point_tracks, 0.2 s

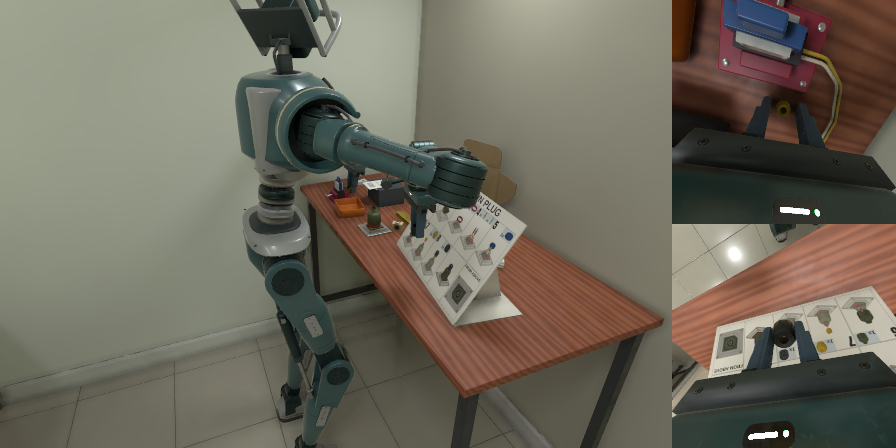R 215 15 1075, 4 89 46, -17 -44 88, 30. L 65 -154 1730, -13 91 40, -39 -42 82, 35. Base. Camera 674, -3 -89 -46
0: (419.0, 186.6, 1.020)
1: (419.6, 233.2, 1.053)
2: (413.2, 224.6, 1.096)
10: (354.6, 159.5, 1.682)
11: (347.6, 184.6, 1.752)
12: (353.0, 189.1, 1.707)
base: (0.000, 0.000, 0.000)

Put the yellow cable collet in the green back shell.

0: (419.0, 186.6, 1.020)
1: (419.0, 232.3, 1.056)
2: (413.7, 225.3, 1.092)
10: (354.3, 159.4, 1.682)
11: (348.7, 185.6, 1.743)
12: (351.9, 188.1, 1.716)
